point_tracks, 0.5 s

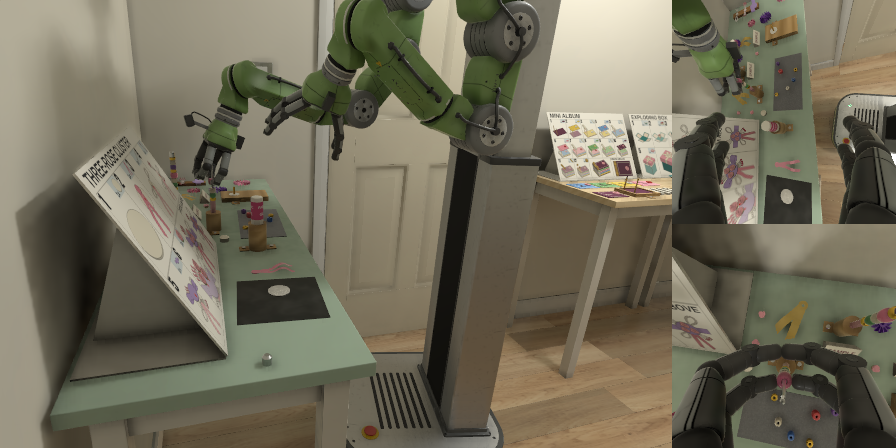R -313 -99 1011, -39 91 12, -45 -31 84, 0, tips 18 -8 130, 18 5 130, -18 15 130, -18 -15 130. L -66 -179 880, -44 61 65, 90 28 34, 126, tips 18 74 147, 18 -74 147, -18 -74 147, -18 74 147. Base. Camera 378, 4 -94 -33
0: (220.8, 133.7, 0.996)
1: (203.5, 182.1, 1.002)
2: (201.9, 180.2, 1.019)
3: (0.018, -0.008, 0.130)
4: (0.018, 0.005, 0.130)
5: (-0.018, 0.015, 0.130)
6: (-0.018, -0.015, 0.130)
10: (327.7, 88.4, 0.801)
11: (334.6, 148.3, 0.904)
12: (269.1, 123.5, 0.855)
13: (0.018, 0.074, 0.147)
14: (0.018, -0.074, 0.147)
15: (-0.018, -0.074, 0.147)
16: (-0.018, 0.074, 0.147)
base: (0.000, 0.000, 0.000)

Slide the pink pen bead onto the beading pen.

0: (221.7, 136.6, 0.999)
1: (204.2, 184.8, 1.005)
2: (202.6, 182.9, 1.022)
3: (0.018, -0.007, 0.130)
4: (0.018, 0.002, 0.129)
5: (-0.018, 0.012, 0.129)
6: (-0.018, -0.011, 0.129)
10: (328.1, 88.4, 0.801)
11: (334.8, 148.3, 0.904)
12: (269.4, 123.3, 0.855)
